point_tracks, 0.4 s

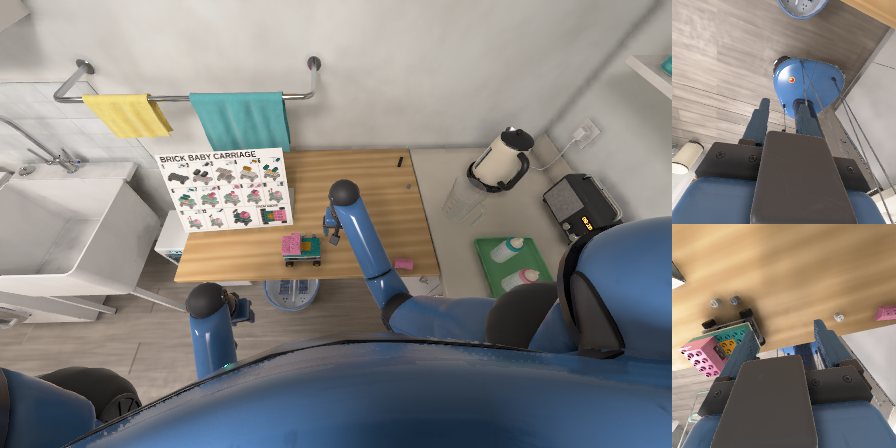R 15 28 805, -2 46 89, 100 7 -1, 82. L -271 276 700, 0 51 86, 98 -15 9, 40. Base. Head -10 59. Camera 833, 0 -51 -86
0: (341.2, 213.6, 0.698)
1: (324.4, 230.3, 0.806)
2: (354.8, 232.5, 0.804)
10: (225.7, 309.5, 0.597)
11: (252.3, 316.1, 0.702)
12: (231.1, 319.9, 0.697)
base: (0.000, 0.000, 0.000)
head: (-0.173, 1.031)

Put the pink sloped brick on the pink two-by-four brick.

0: (379.2, 221.4, 0.721)
1: (358.8, 237.7, 0.828)
2: (388.5, 240.7, 0.822)
10: (225.5, 309.5, 0.597)
11: (252.2, 316.1, 0.703)
12: (231.0, 320.0, 0.697)
base: (0.000, 0.000, -0.001)
head: (-0.175, 1.031)
